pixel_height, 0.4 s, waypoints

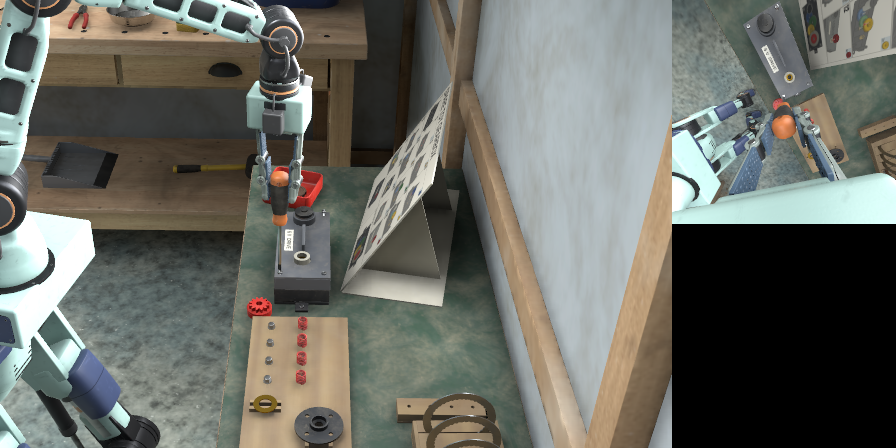R -75 802 1300, 0 100 0, 98 0 -19, 32. Base. Camera 1051, 1 56 83, 100 -3 0

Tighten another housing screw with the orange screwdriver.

R279187248501395500491 B500500500
